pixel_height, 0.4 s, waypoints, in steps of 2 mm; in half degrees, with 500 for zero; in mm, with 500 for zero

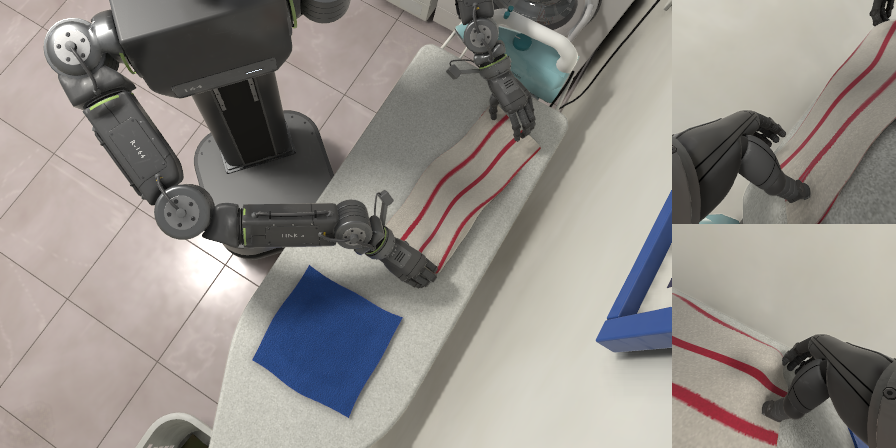R 160 1103 222, 33 94 6, 75 -23 -63, 52, tips 12 7 104, 17 72 105, 4 72 105, -11 72 102, -23 74 92. L 359 1094 520, 21 91 -34, -48 40 78, 68, tips 14 0 104, 18 -80 105, 3 -81 105, -11 -81 102, -23 -80 90. Camera 2003, -1 96 26, 100 1 0

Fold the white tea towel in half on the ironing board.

R424266449500500499501t500499500i500500500m500499500r500500500l500499500 L505125454500500500501t503500500i500500500m500500500r500500500l500499499
